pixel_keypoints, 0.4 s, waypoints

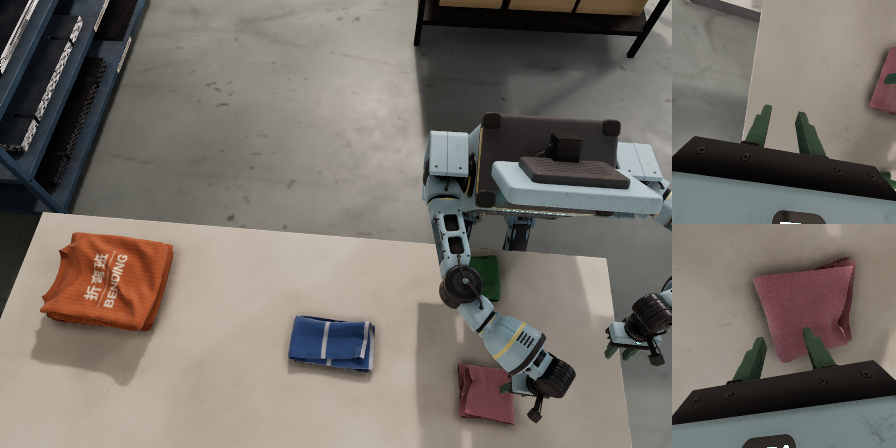R 491 461 1470, -19 43 88, -98 -18 -13, 52. L 749 347 1419, -2 66 75, -99 -9 6, 35. Base. Camera 2418, -3 -46 -89

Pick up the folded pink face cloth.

R693743526 L798658500
